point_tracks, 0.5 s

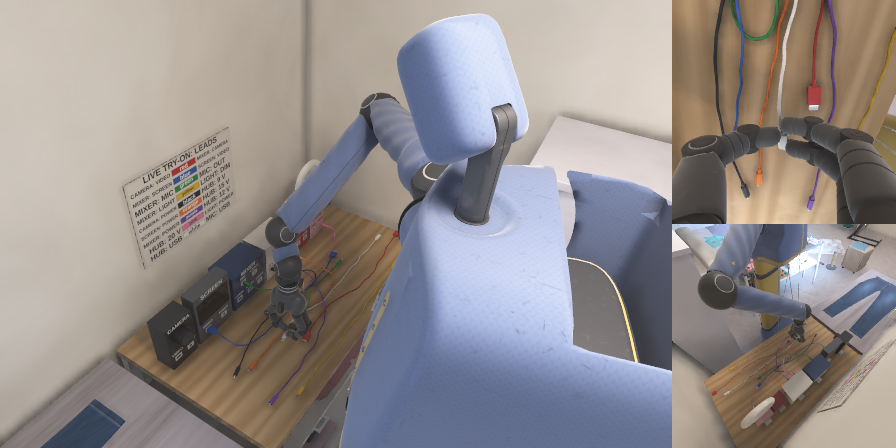R -146 324 1498, -6 80 59, 89 31 -33, 2, tips 0 -15 159, 15 5 159, -15 13 160. Base. Camera 1234, 4 -79 -61
0: (287.1, 301.7, 1.426)
1: (283.9, 328.3, 1.501)
2: (290.0, 331.1, 1.494)
3: (0.000, -0.015, 0.159)
4: (0.015, 0.005, 0.159)
5: (-0.015, 0.013, 0.160)
base: (0.000, 0.000, 0.000)

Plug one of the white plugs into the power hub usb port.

0: (293.1, 277.3, 1.420)
1: (290.2, 306.2, 1.492)
2: (294.3, 309.8, 1.480)
3: (0.000, 0.009, 0.144)
4: (0.015, -0.015, 0.148)
5: (-0.015, -0.006, 0.151)
